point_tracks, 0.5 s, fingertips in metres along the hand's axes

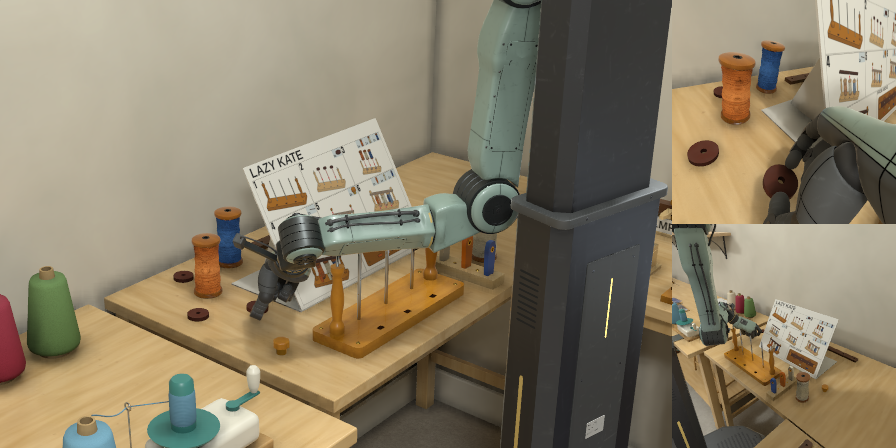R -145 160 2104, -38 83 42, 15 -39 91, 19, tips 22 30 128, 23 82 130, 8 52 80, -13 49 72. Base. Camera 1013, 1 -92 -39
0: (281.1, 256.1, 2.054)
1: (256.4, 312.3, 2.086)
2: (260.8, 303.0, 2.121)
3 thumb: (0.022, 0.030, 0.128)
4 index: (0.023, 0.082, 0.130)
5 middle: (0.008, 0.052, 0.080)
6 ring: (-0.013, 0.049, 0.072)
base: (0.000, 0.000, 0.000)

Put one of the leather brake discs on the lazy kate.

0: (317.4, 207.3, 2.014)
1: (292.5, 264.5, 2.050)
2: (294.0, 259.1, 2.072)
3 thumb: (0.023, 0.034, 0.128)
4 index: (0.023, 0.078, 0.129)
5 middle: (0.008, 0.054, 0.077)
6 ring: (-0.014, 0.050, 0.069)
